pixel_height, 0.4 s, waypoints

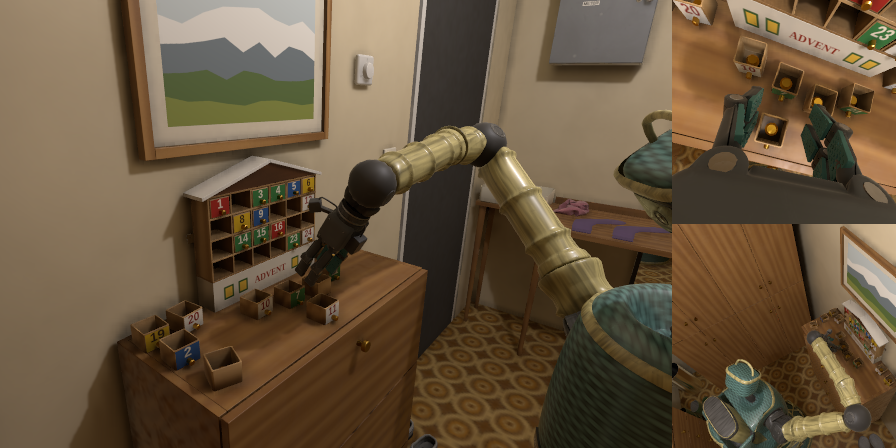R -25 358 784, -42 86 29, 57 0 82, 62. Camera 468, 1 32 95, 100 -3 0

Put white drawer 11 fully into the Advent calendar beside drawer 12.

R350292079500498498500
